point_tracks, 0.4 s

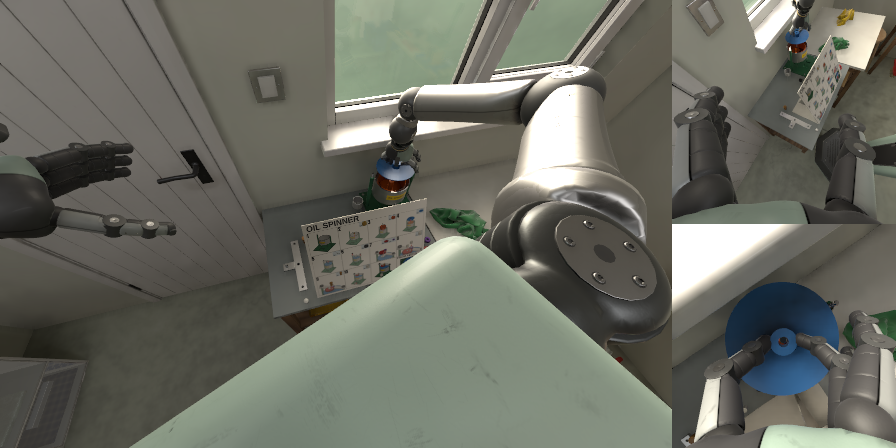R 235 -238 864, 19 13 97, 96 18 -21, 24, tips 0 -22 144, 23 78 145, 0 20 146, -23 78 145. L -291 -46 331, 53 -19 83, 65 71 -26, 126, tips 0 76 145, 23 -74 147, 0 -74 147, -23 -74 147. Base. Camera 837, 0 -55 -84
0: (398.6, 147.0, 0.747)
1: (390.2, 160.7, 0.869)
2: (401.9, 162.1, 0.859)
3: (0.000, -0.022, 0.144)
4: (0.023, 0.078, 0.145)
5: (0.000, 0.020, 0.146)
6: (-0.023, 0.078, 0.145)
10: (-7.6, 200.2, 0.232)
11: (160.3, 227.1, 0.313)
12: (118.0, 159.9, 0.350)
13: (0.000, 0.076, 0.145)
14: (0.023, -0.074, 0.147)
15: (0.000, -0.074, 0.147)
16: (-0.023, -0.074, 0.147)
base: (0.000, 0.000, 0.000)

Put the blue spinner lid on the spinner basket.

0: (397.9, 149.4, 0.756)
1: (391.5, 162.9, 0.876)
2: (399.2, 163.8, 0.870)
3: (0.000, -0.008, 0.139)
4: (0.023, 0.079, 0.145)
5: (0.000, -0.002, 0.138)
10: (-7.6, 200.1, 0.232)
11: (160.3, 227.0, 0.313)
12: (118.0, 159.9, 0.350)
